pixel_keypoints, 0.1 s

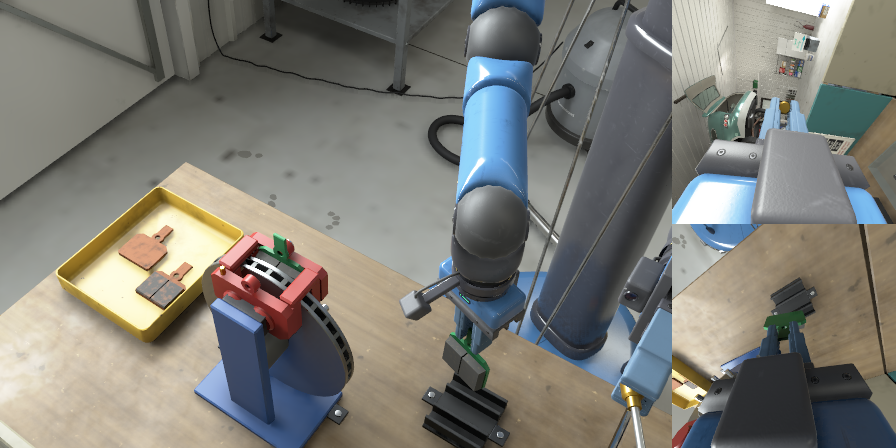R 173 138 913, 7 63 77, 59 60 -54, 17. L 233 125 560, -60 60 -54, 0 67 74, 14. Base. Camera 1727, 0 -67 -74

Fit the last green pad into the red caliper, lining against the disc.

R633570482623646478631664487 L850590500797749491804729510 B500500500
